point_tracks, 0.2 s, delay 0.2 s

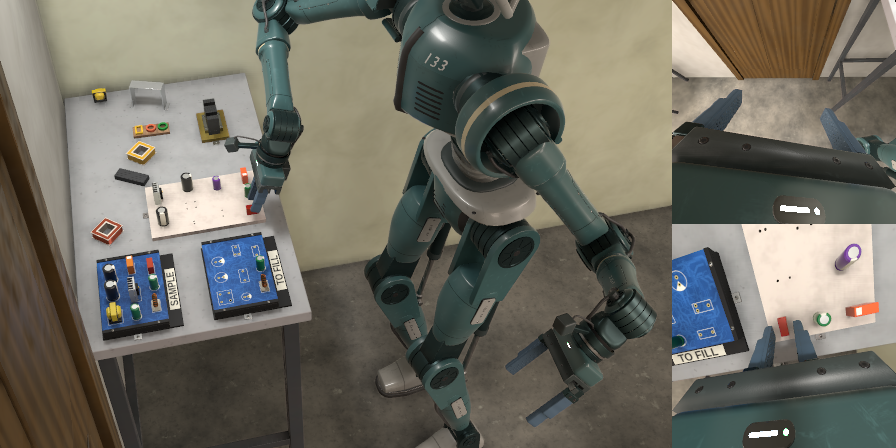R -173 -49 2014, -32 70 64, -22 -71 67, 27. L 302 268 1510, -71 63 31, -12 -54 83, 110. Base. Camera 2300, 0 -68 -73
0: (269.3, 158.0, 1.938)
1: (255.8, 207.6, 1.999)
2: (252.2, 192.4, 2.030)
10: (583.4, 346.6, 1.472)
11: (512.6, 363.5, 1.564)
12: (535.7, 419.7, 1.456)
base: (0.000, 0.000, 0.000)

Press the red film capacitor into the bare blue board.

0: (267.1, 163.0, 1.947)
1: (253.9, 212.2, 2.008)
2: (250.1, 197.2, 2.039)
10: (583.4, 346.6, 1.473)
11: (512.6, 363.5, 1.564)
12: (535.7, 419.7, 1.456)
